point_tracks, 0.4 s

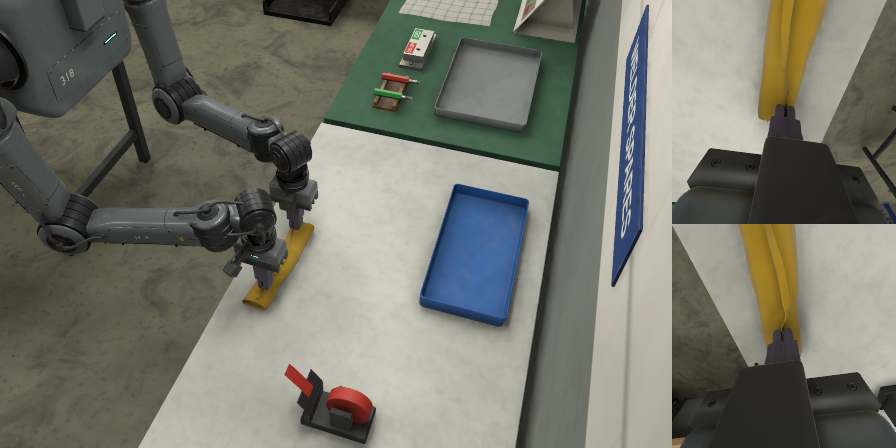R -148 119 1371, 1 68 73, 94 25 -25, 2. L -91 -5 1484, 0 68 74, -94 -25 24, 2. Base. Camera 1976, -1 -68 -73
0: (258.7, 242.0, 1.283)
1: (259.6, 278.4, 1.374)
2: (269.1, 281.2, 1.369)
10: (292.2, 182.4, 1.396)
11: (290.7, 219.4, 1.487)
12: (299.4, 221.8, 1.482)
base: (0.000, 0.000, 0.000)

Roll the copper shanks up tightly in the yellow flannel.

0: (258.4, 242.0, 1.284)
1: (255.0, 277.1, 1.377)
2: (273.1, 282.4, 1.367)
10: (291.4, 182.8, 1.397)
11: (290.2, 219.9, 1.488)
12: (298.3, 222.1, 1.483)
